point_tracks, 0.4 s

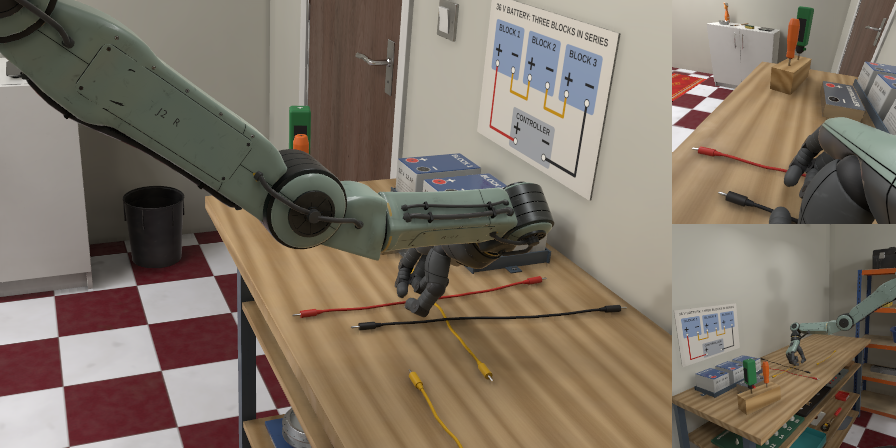R 109 127 1305, -47 85 24, -20 -37 91, 14, tips 22 33 129, 23 80 131, 8 52 89, -14 48 79. Base. Camera 1530, 4 -91 -40
0: (442.5, 239.2, 1.275)
1: (407.1, 308.5, 1.289)
2: (401.2, 298.5, 1.320)
3: (0.022, 0.033, 0.129)
4: (0.023, 0.080, 0.131)
5: (0.008, 0.052, 0.089)
6: (-0.014, 0.048, 0.079)
base: (0.000, 0.000, 0.000)

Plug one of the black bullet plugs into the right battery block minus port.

0: (415.5, 254.1, 1.281)
1: (381.0, 323.4, 1.293)
2: (375.1, 313.3, 1.324)
6: (-0.014, 0.048, 0.080)
